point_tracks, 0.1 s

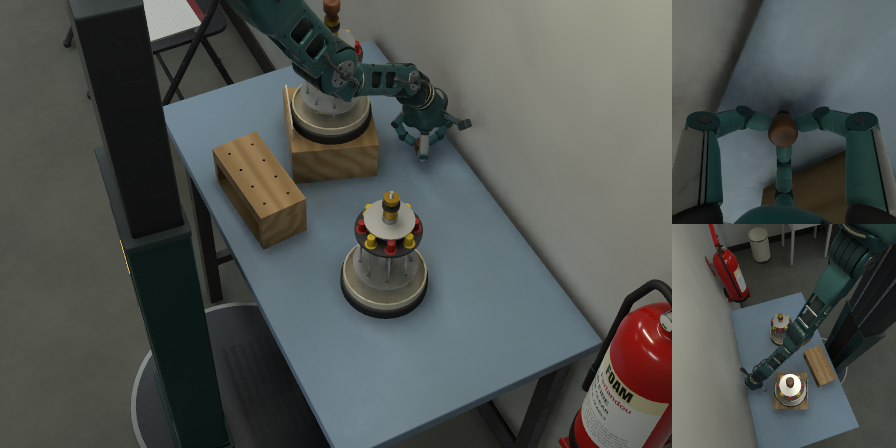R 182 -164 2020, -1 62 79, -87 38 -31, 28, tips 0 -24 137, 19 11 137, -18 10 137. Base. Camera 1503, 1 -62 -79
0: (424.2, 107.3, 1.925)
1: (428.8, 143.1, 2.027)
2: (410.2, 151.0, 2.012)
3: (0.000, -0.024, 0.137)
4: (0.019, 0.011, 0.137)
5: (-0.018, 0.010, 0.137)
base: (0.000, 0.000, 0.000)

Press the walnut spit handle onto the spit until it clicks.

0: (424.1, 107.4, 1.925)
1: (425.5, 144.6, 2.025)
2: (413.3, 149.7, 2.015)
3: (0.000, -0.010, 0.128)
4: (0.001, 0.000, 0.122)
5: (0.002, -0.001, 0.121)
